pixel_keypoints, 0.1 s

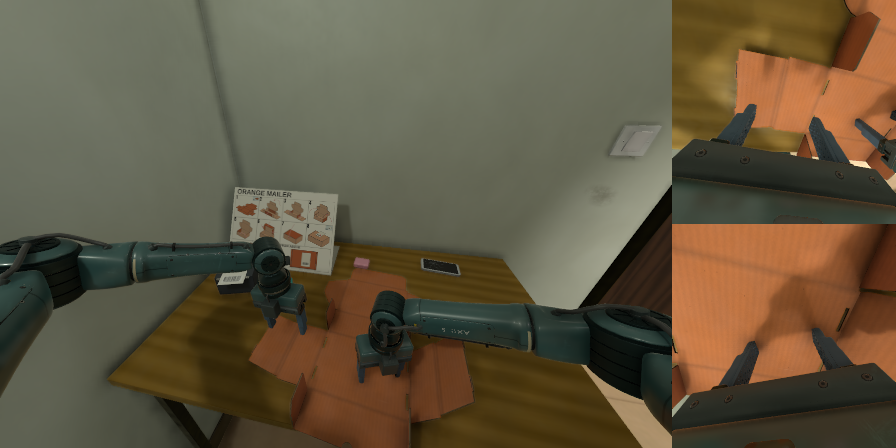R 101 348 522, 0 88 48, 99 -7 12, 75. L -119 247 548, 9 88 46, 96 5 -29, 75. Base. Head 11 29. Camera 573, 0 -87 -49

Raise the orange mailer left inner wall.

R547676506524727505560719503 L425601551454658542423650543 B500500500
